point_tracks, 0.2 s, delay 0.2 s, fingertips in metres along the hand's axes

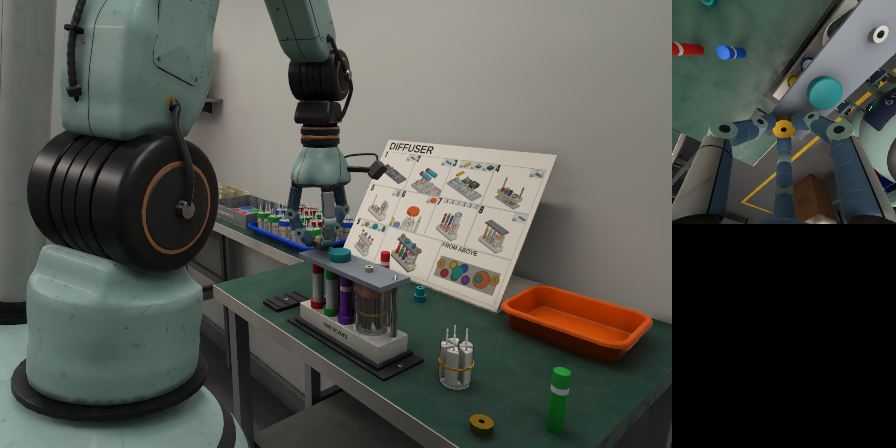R -24 24 770, 0 97 26, -68 18 -71, 20, tips 0 -19 146, 16 9 146, -15 9 146. Base. Camera 360, 0 -97 -25
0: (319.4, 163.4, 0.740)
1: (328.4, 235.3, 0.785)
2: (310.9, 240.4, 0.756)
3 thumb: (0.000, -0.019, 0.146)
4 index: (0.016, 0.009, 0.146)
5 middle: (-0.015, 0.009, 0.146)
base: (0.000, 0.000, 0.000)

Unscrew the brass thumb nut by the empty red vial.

0: (319.6, 163.0, 0.739)
1: (324.2, 235.5, 0.781)
2: (315.4, 239.3, 0.760)
3 thumb: (0.000, -0.010, 0.142)
4 index: (0.003, 0.000, 0.139)
5 middle: (-0.001, 0.004, 0.139)
